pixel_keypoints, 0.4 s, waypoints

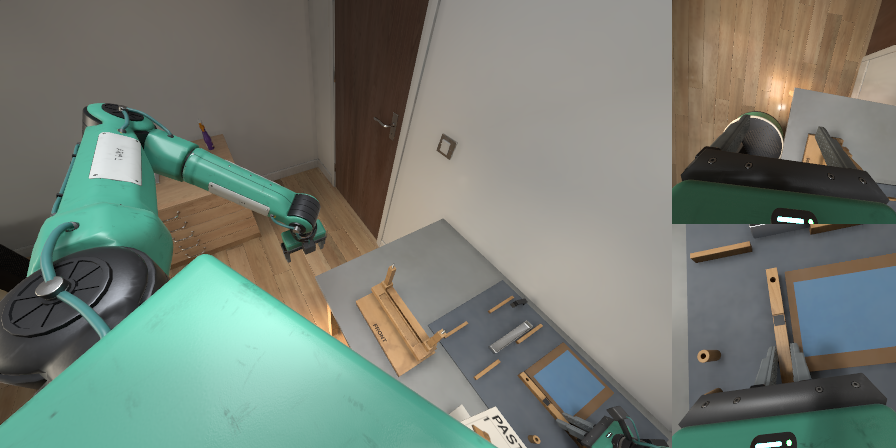R 663 570 700, -23 22 95, 88 -37 30, 20. L -95 83 741, -9 52 85, 89 -35 30, 97. Base. Head 32 50. Camera 934, 0 -64 -77

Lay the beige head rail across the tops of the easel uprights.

R783833494726795500730789491 L467511500 B500500500
